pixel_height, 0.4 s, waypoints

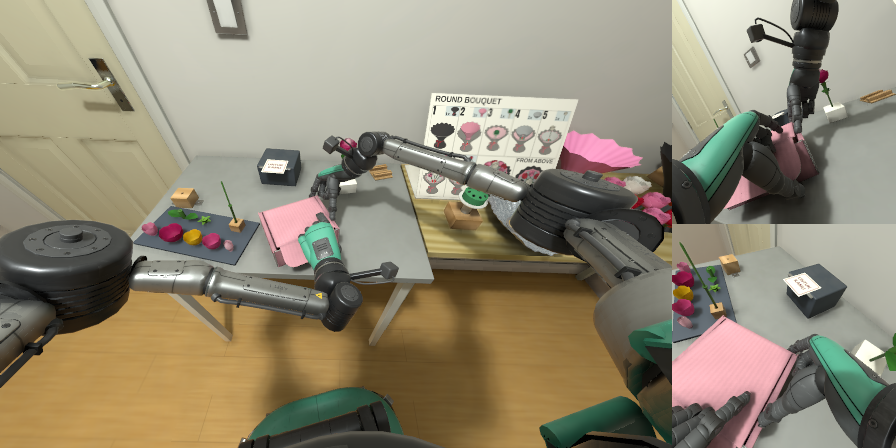R -26 430 445, -24 87 -43, -57 23 79, 70, tips 18 -13 123, 15 101 125, 7 43 74, -10 40 66, -21 39 60. L -10 434 350, -3 73 68, 37 64 -67, 61, tips 14 6 124, 15 -96 125, 6 -43 74, -10 -40 66, -21 -39 59. Base. Camera 490, 3 75 67, 100 -3 0

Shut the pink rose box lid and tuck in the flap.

R320208052501500500485t492510502i500500500m500500500r500500500l500500500 L323232069500506500495t501494500i500500500m500500500l500500500 B500500500
